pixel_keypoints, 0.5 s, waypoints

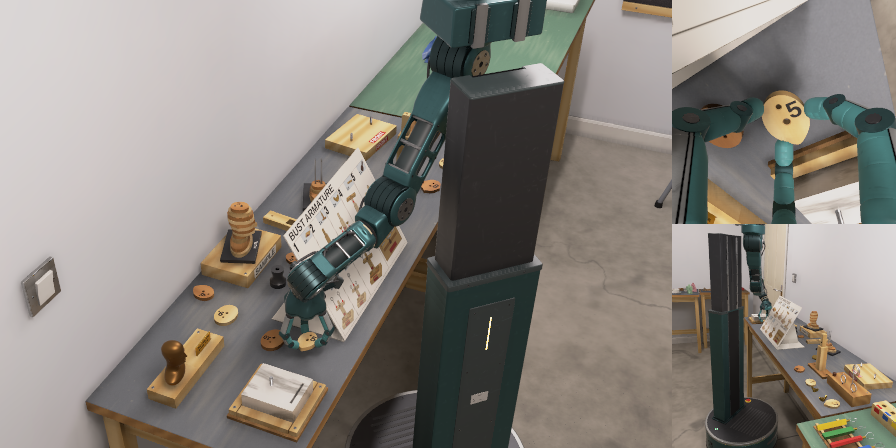R -68 258 1960, 0 81 59, 12 59 -80, 41, tips 0 -29 152, 25 15 151, -25 14 151. Base. Camera 1409, 0 -81 -58

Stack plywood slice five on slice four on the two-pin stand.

R434579497432634491423650497t500508498i489494496m509495496 B500500500
